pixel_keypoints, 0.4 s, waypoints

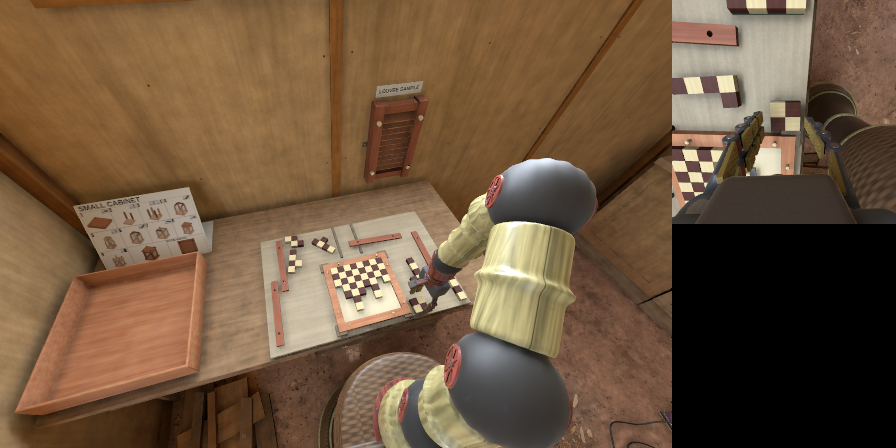R 317 278 933, 0 63 78, 32 74 -60, 67. Base. Camera 970, 0 -63 -77

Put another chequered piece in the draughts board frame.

R592595525577600522588632523 B500500500
